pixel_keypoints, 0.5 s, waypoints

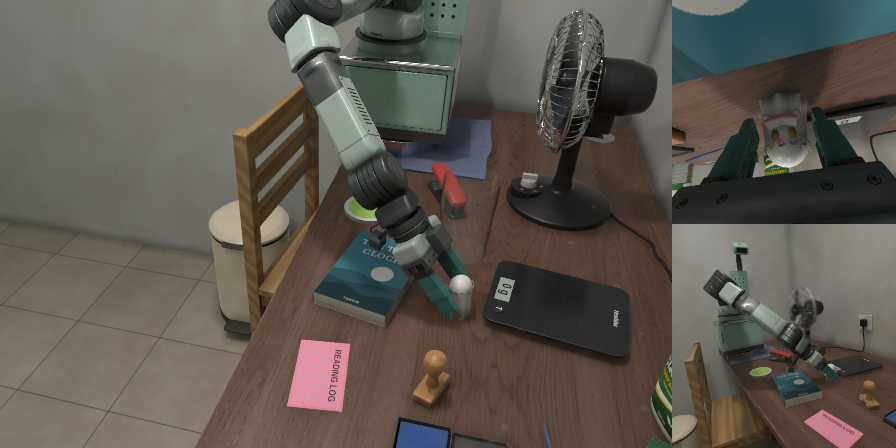R 194 112 961, 57 80 16, 49 -49 72, 59. Camera 669, 1 -82 -57

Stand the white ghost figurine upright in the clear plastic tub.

R619477430613596474630556476
